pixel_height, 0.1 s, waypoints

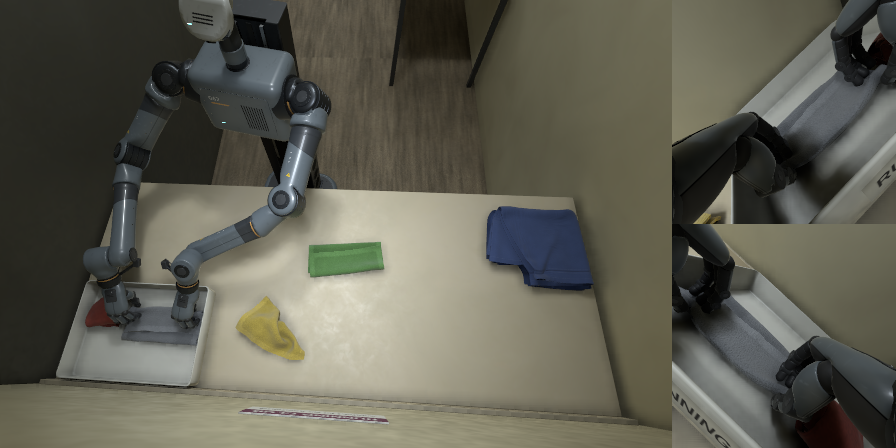R -706 1163 187, 2 100 -9, 10 -9 -99, 19, tips 17 29 124, 25 64 125, 6 65 124, -14 63 121. L -521 1166 174, -2 100 -9, 25 9 96, 14, tips 17 -32 123, 25 -62 124, 6 -63 124, -14 -61 121. Base. Camera 1196, -3 92 39, 100 4 0

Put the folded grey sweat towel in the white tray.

R135309035500500500508t500496500i500504500m500505500r499506500 L190313032498500501515t500508501i501490501m500491501r499492500 B500500500
